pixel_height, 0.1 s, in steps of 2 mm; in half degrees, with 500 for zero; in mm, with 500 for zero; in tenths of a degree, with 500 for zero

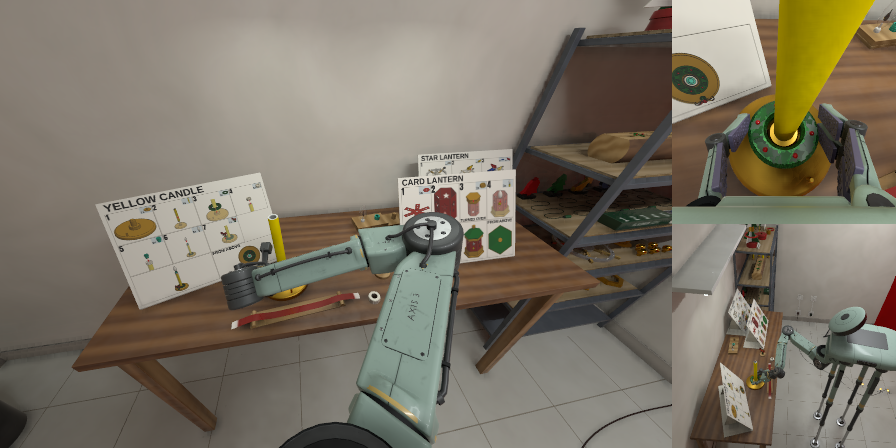R -161 514 468, 8 64 76, 100 -9 -3, 83. Base. Camera 1343, 0 59 81, 100 0 0

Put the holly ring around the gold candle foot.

R282270412500501501491 B500500500
